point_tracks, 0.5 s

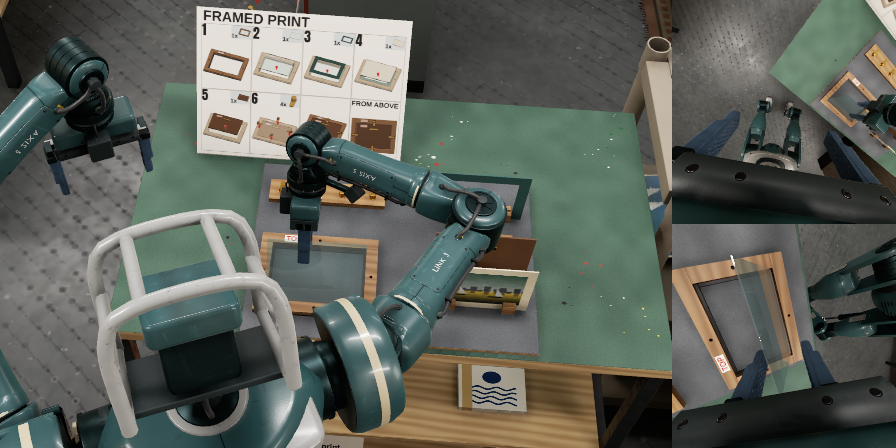R -54 42 1648, -5 83 55, -6 55 -83, 44. L -329 -73 1340, -2 59 81, 93 -29 24, 110. Base. Camera 1484, 2 -59 -80
0: (306.2, 188.7, 1.582)
1: (305.6, 236.5, 1.675)
2: (302.5, 257.3, 1.622)
10: (89.2, 114.7, 1.244)
11: (149.2, 159.7, 1.356)
12: (59.8, 184.9, 1.325)
base: (0.000, 0.000, 0.000)

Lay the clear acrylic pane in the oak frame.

0: (308.4, 184.3, 1.624)
1: (307.7, 231.2, 1.717)
2: (304.8, 251.3, 1.664)
